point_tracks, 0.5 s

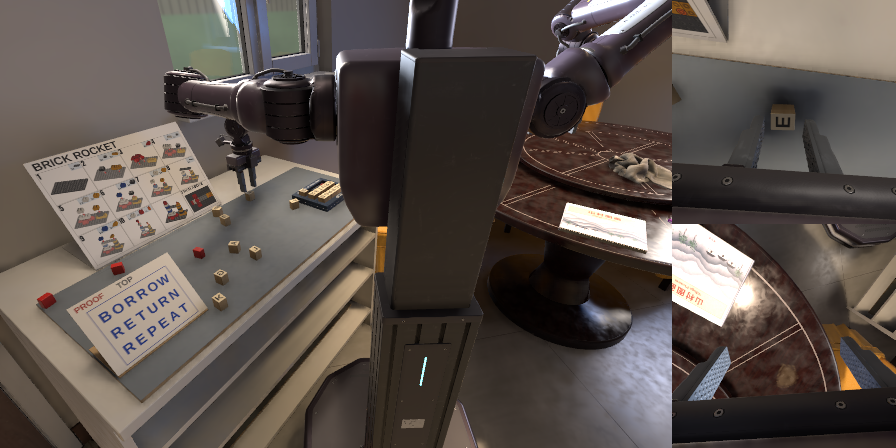R 605 -267 975, 1 85 53, -100 2 -2, 110. L -299 -130 1185, 1 85 53, 52 -46 72, 38. Base. Camera 582, -1 -85 -53
0: (565.2, 82.6, 0.911)
1: (573.4, 127.6, 0.976)
2: (527.6, 128.4, 0.974)
10: (241.8, 151.1, 1.121)
11: (253.2, 181.6, 1.206)
12: (241.3, 188.1, 1.164)
base: (0.000, 0.000, 0.000)

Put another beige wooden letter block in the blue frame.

0: (565.3, 82.8, 0.911)
1: (573.5, 127.7, 0.976)
2: (527.7, 128.6, 0.974)
10: (241.1, 152.2, 1.122)
11: (252.0, 182.4, 1.208)
12: (240.7, 189.1, 1.165)
